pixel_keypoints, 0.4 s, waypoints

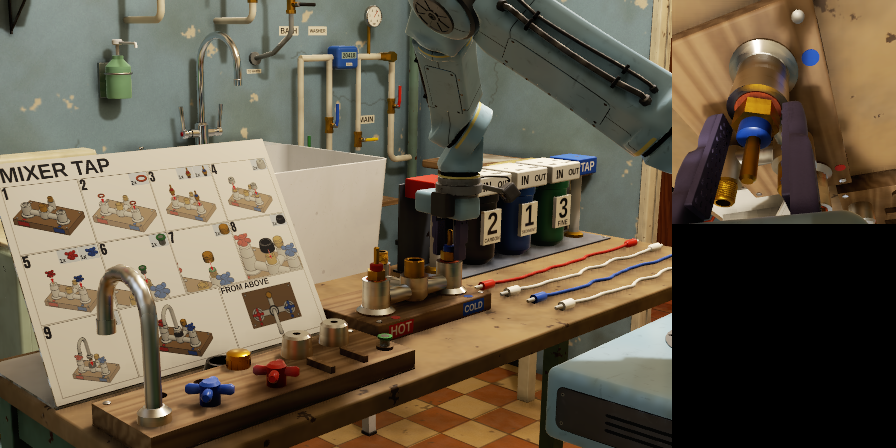R 185 42 1428, 0 98 21, 60 17 -78, 35. Base. Camera 399, 0 -98 -20

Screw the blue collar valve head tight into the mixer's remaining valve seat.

R624421508603535495642537521 B500500500
